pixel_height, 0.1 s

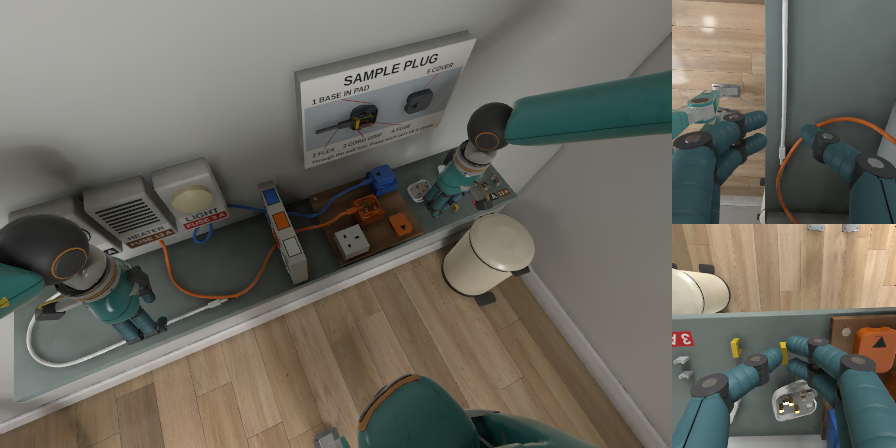R 259 592 372, 0 100 0, -91 0 -42, 3, tips 0 -10 145, 12 10 146, -12 10 146. L -273 544 131, 0 100 -1, -40 1 91, 30, tips 0 24 146, 12 -23 147, -12 -23 147. Base. Camera 633, 4 88 48, 100 -5 0

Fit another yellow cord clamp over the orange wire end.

R441205045500500500497t500502499i500497499m500499499 L149309089500500500499t500500500i500500500m500500500
